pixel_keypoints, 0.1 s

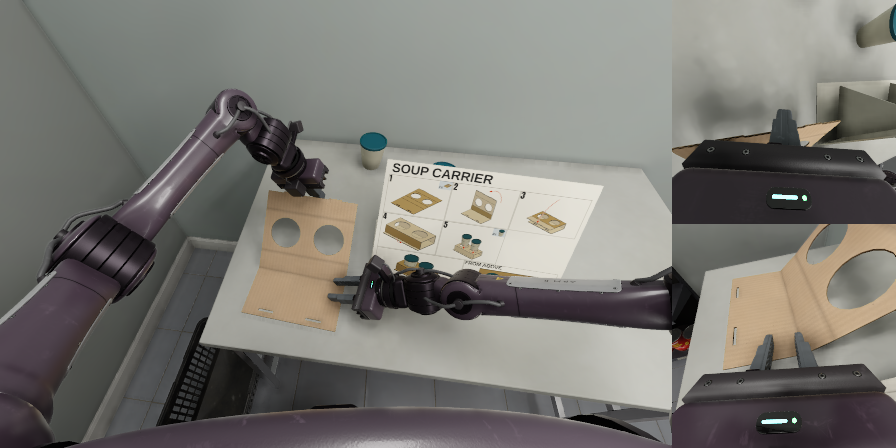R 2 151 700, -79 11 60, 32 -76 56, 30. L -40 -68 728, 39 40 83, 89 5 -45, 0. Base. Camera 1510, 0 -59 -80

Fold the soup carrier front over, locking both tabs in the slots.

R546602510497615512504587512 L443418437481458436472458444 B500500500
